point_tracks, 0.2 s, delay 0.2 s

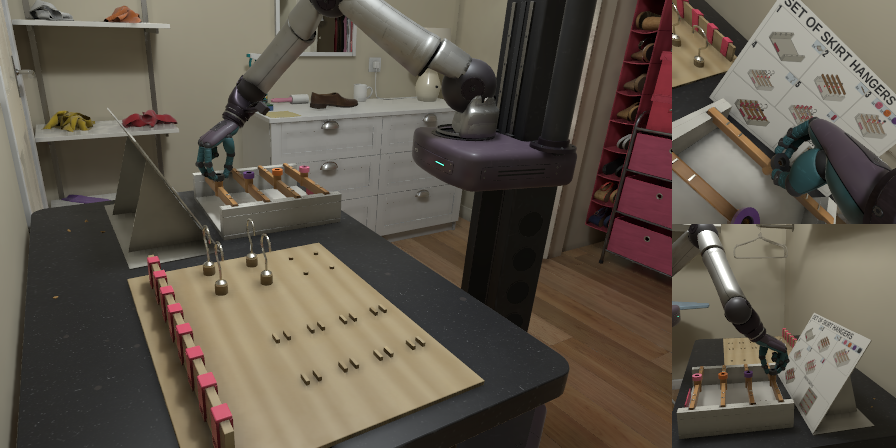R -300 -128 1265, -2 94 33, -78 19 -59, 21, tips 14 27 124, 24 62 126, 6 64 125, -10 43 56, -22 42 51. Base. Camera 1223, 3 -93 -37
0: (214.6, 125.8, 1.224)
1: (224.8, 172.0, 1.277)
2: (210.1, 174.2, 1.253)
3: (0.014, 0.027, 0.124)
4: (0.024, 0.062, 0.126)
5: (0.006, 0.064, 0.125)
6: (-0.010, 0.043, 0.056)
7: (-0.022, 0.042, 0.051)
base: (0.000, 0.000, 0.000)

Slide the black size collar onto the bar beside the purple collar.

0: (214.6, 127.2, 1.226)
1: (222.2, 173.7, 1.274)
2: (212.9, 175.1, 1.258)
3: (0.017, 0.039, 0.121)
4: (0.023, 0.053, 0.122)
5: (0.006, 0.060, 0.124)
7: (-0.021, 0.041, 0.051)
